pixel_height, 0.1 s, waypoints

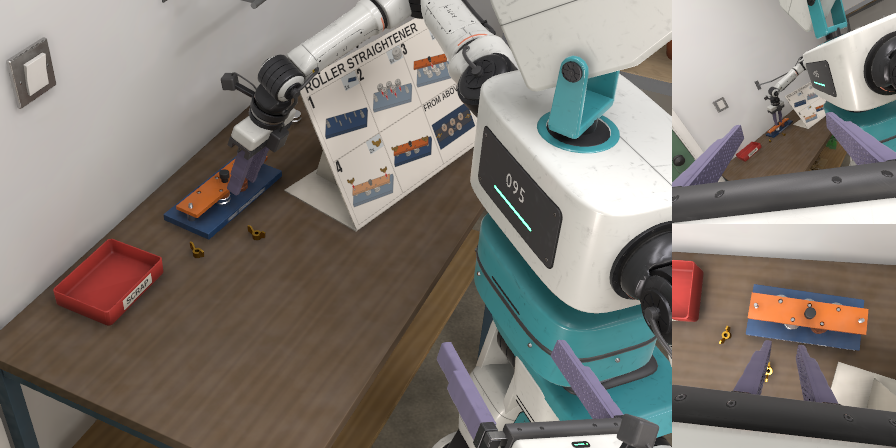R -168 1057 1424, -31 94 16, 53 4 85, 39. L 186 752 700, -27 7 96, 94 23 25, 128. Base. Camera 1157, 0 63 78, 100 0 0

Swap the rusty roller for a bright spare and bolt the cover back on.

R226161104507501505499 L505356404500500500500 B500500501
